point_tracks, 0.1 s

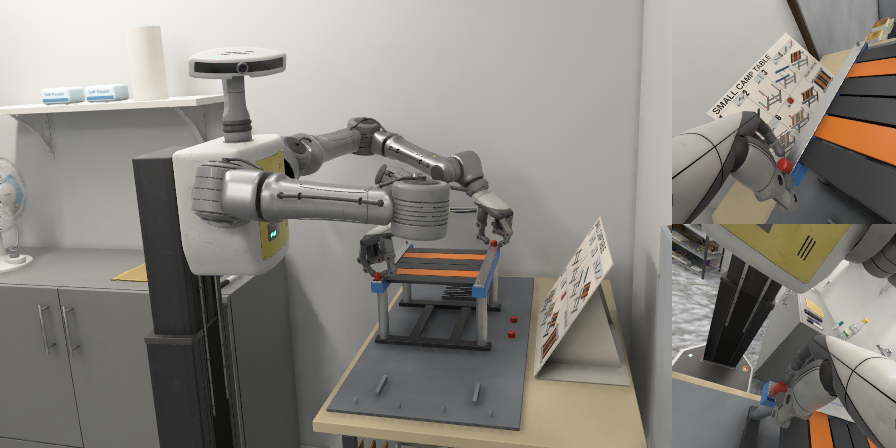R 103 123 1617, 6 97 23, -83 -8 55, 4, tips 17 36 122, 18 65 123, 7 48 70, -11 45 62. L 426 55 1828, 6 97 23, -66 -13 74, 17, tips 16 -28 122, 17 -74 123, 7 -48 74, -11 -45 66. Base. Camera 687, -6 -97 -23
0: (375.7, 225.9, 1.589)
1: (382.4, 275.3, 1.610)
2: (373.5, 274.0, 1.623)
3: (0.017, 0.036, 0.122)
4: (0.018, 0.065, 0.123)
5: (0.007, 0.048, 0.070)
6: (-0.011, 0.045, 0.062)
10: (492.4, 200.0, 1.800)
11: (487.1, 242.5, 1.841)
12: (498.5, 244.6, 1.814)
13: (0.016, -0.028, 0.122)
14: (0.017, -0.074, 0.123)
15: (0.007, -0.048, 0.074)
16: (-0.011, -0.045, 0.066)
base: (0.000, 0.000, 0.000)

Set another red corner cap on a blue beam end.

0: (375.6, 225.9, 1.589)
1: (381.6, 275.2, 1.611)
2: (374.3, 274.2, 1.622)
3: (0.017, 0.041, 0.121)
4: (0.020, 0.061, 0.122)
10: (492.4, 199.9, 1.800)
11: (487.0, 242.3, 1.841)
12: (498.5, 244.4, 1.814)
13: (0.016, -0.027, 0.122)
14: (0.017, -0.073, 0.123)
15: (0.007, -0.047, 0.079)
16: (-0.011, -0.044, 0.070)
